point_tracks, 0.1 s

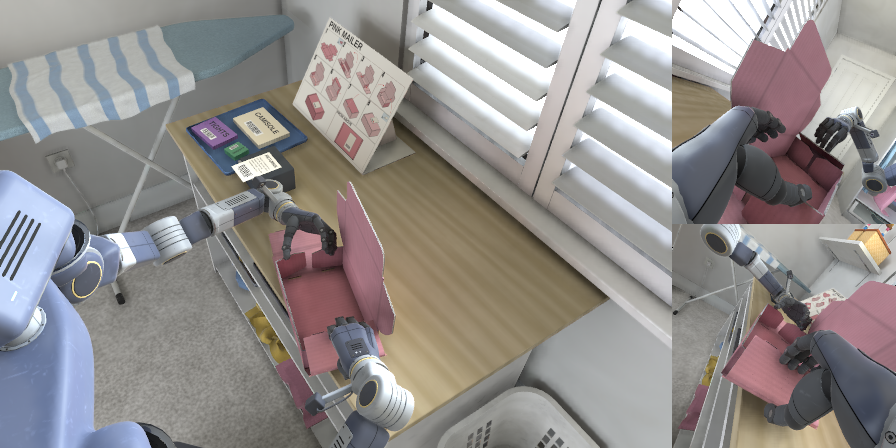R 9 252 1042, -10 38 92, -27 -90 34, 56, tips 15 11 124, 21 82 125, 4 82 125, -13 83 121, -28 85 109. L -68 62 1221, 2 82 -57, -92 24 30, 79, tips 21 -2 125, 21 -96 125, 4 -96 125, -12 -98 121, -24 -98 105. Base. Camera 1773, -1 -69 -72
0: (346.9, 341.6, 0.932)
1: (344.9, 372.0, 1.029)
2: (334.2, 333.6, 1.055)
3: (0.015, 0.011, 0.124)
4: (0.021, 0.082, 0.125)
5: (0.004, 0.082, 0.125)
6: (-0.013, 0.083, 0.121)
7: (-0.028, 0.085, 0.109)
10: (305.4, 207.9, 1.290)
11: (285.6, 255.0, 1.236)
12: (324.9, 245.3, 1.206)
13: (0.021, -0.002, 0.125)
14: (0.021, -0.096, 0.125)
15: (0.004, -0.096, 0.125)
16: (-0.012, -0.098, 0.121)
17: (-0.024, -0.098, 0.105)
base: (0.000, 0.000, 0.000)

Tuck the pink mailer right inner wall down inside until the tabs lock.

0: (349.7, 352.8, 0.932)
1: (344.2, 371.9, 1.040)
2: (334.8, 334.8, 1.054)
3: (0.015, 0.014, 0.124)
4: (0.021, 0.080, 0.125)
5: (0.004, 0.080, 0.125)
6: (-0.013, 0.081, 0.121)
7: (-0.028, 0.083, 0.109)
10: (305.7, 210.0, 1.294)
11: (284.9, 256.9, 1.240)
12: (325.9, 247.1, 1.209)
13: (0.015, 0.002, 0.124)
15: (0.004, -0.097, 0.125)
16: (-0.013, -0.097, 0.121)
17: (-0.028, -0.098, 0.106)
